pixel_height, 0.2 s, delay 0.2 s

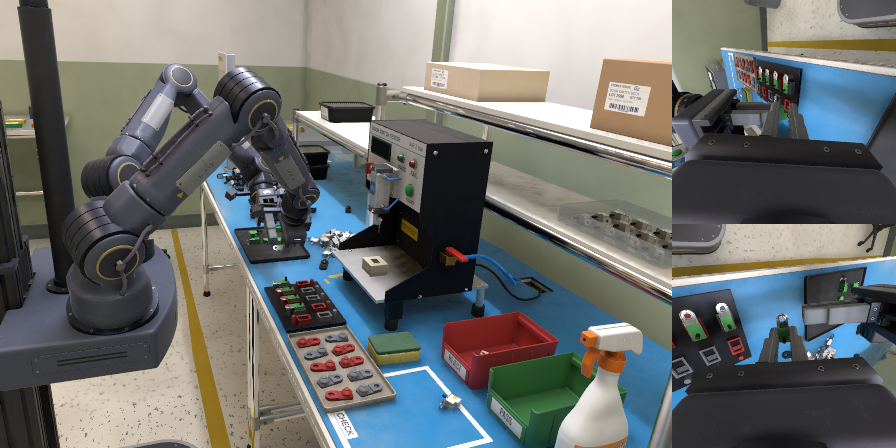R -105 519 1269, -19 83 52, -27 -55 79, 15. L -142 512 1302, 27 60 -75, -16 80 58, 13. Base. Camera 622, 2 34 94, 100 -5 0

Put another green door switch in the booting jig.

R292263095473499490485 L264227099548542476517 B500500500
